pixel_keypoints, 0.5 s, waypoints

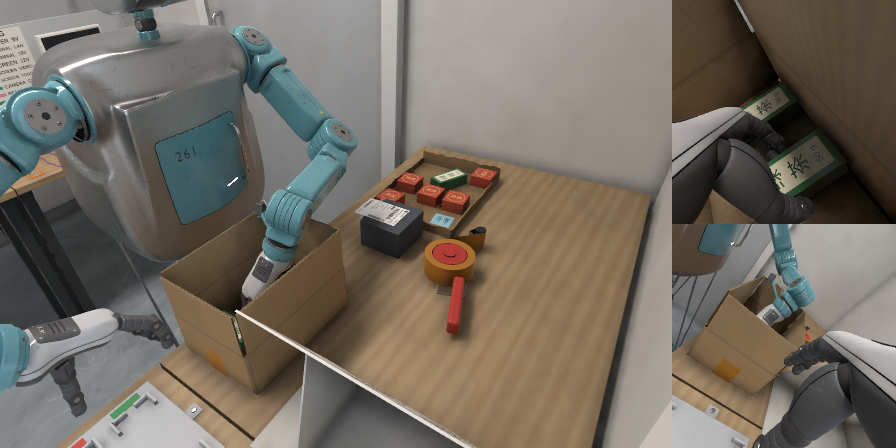R -274 186 534, 17 71 68, 66 -60 46, 96, tips 15 -12 123, 21 106 124, 4 106 125. L -140 156 864, 7 56 82, 57 -70 43, 52, tips 15 -13 124, 21 -80 125, 4 -81 125. Base. Camera 645, -6 -82 -57

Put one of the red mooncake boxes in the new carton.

R227638500244769501324667500t500500500i500500500m500500500 L416559487442579491417625485t500505500i500496500m500496500 B500499500
